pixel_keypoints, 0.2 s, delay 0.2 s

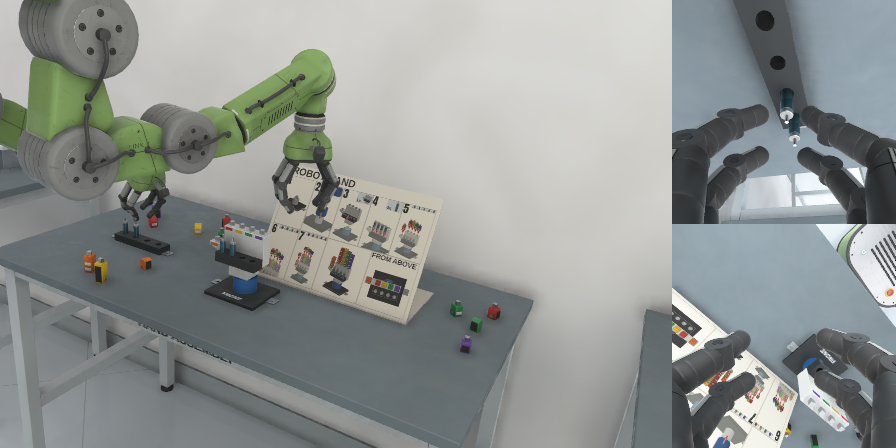R -65 -42 1205, -9 93 35, -94 4 -33, 48, tips 19 -32 146, 18 32 147, -18 32 147, -18 -32 146. L -523 -35 1605, -35 75 57, -69 21 -70, 23, tips 18 19 147, 18 -19 147, -18 -19 147, -18 19 147. Base. Camera 1442, 9 -93 -35

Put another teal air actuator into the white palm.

R471380500482467499452468500t499500500i500500500m500500500r500501500 L312437504295492502313487506t500502500i500498500m500498500r500502500 B500500500
